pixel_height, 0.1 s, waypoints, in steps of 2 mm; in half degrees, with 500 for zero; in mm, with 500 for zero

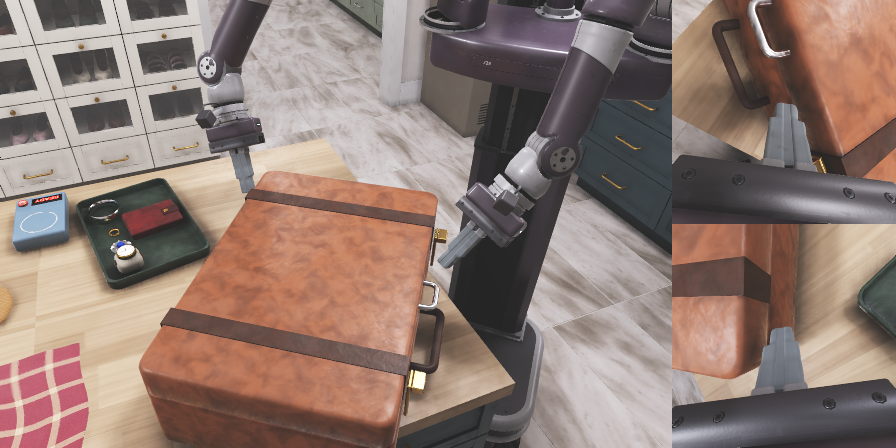R -170 579 850, 21 85 -49, -97 26 3, 0. L 178 574 635, -63 75 -22, -64 -33 69, 0. Camera 1595, 0 62 78, 100 0 0

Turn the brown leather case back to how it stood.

R247186508 L447258511
